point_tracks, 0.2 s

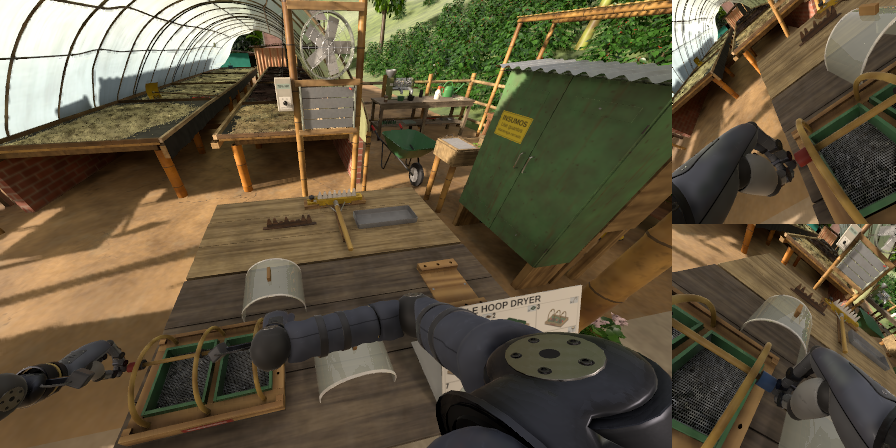R -164 317 608, -5 79 61, -19 -61 77, 0, tips 14 41 124, 24 48 125, 6 51 125, -10 41 61, -22 40 55. L -537 360 552, 5 78 63, 18 61 -77, 0, tips 15 -42 124, 24 -51 125, 6 -50 125, -10 -40 64, -21 -39 57. Base. Head -28 38. Camera 776, 0 -78 -62
0: (269.0, 316.1, 0.535)
1: (274.5, 343.3, 0.601)
2: (274.7, 335.9, 0.616)
3: (0.014, 0.041, 0.124)
4: (0.024, 0.048, 0.125)
5: (0.006, 0.051, 0.125)
6: (-0.010, 0.041, 0.061)
7: (-0.022, 0.040, 0.055)
10: (80.3, 348.4, 0.477)
11: (115.1, 373.7, 0.545)
12: (119.7, 364.7, 0.560)
13: (0.015, -0.042, 0.124)
14: (0.024, -0.051, 0.125)
15: (0.006, -0.050, 0.125)
16: (-0.010, -0.040, 0.064)
17: (-0.021, -0.039, 0.057)
base: (0.000, 0.000, 0.000)
head: (-0.497, 0.672)

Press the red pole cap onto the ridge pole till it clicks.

0: (269.1, 316.0, 0.535)
1: (274.6, 343.3, 0.601)
2: (274.8, 335.8, 0.616)
3: (0.015, 0.046, 0.123)
4: (0.024, 0.050, 0.125)
5: (0.006, 0.049, 0.124)
10: (82.2, 347.7, 0.477)
11: (116.8, 373.1, 0.545)
12: (121.4, 364.0, 0.561)
13: (0.015, -0.045, 0.123)
14: (0.023, -0.048, 0.125)
15: (0.006, -0.049, 0.124)
16: (-0.010, -0.040, 0.061)
17: (-0.021, -0.040, 0.055)
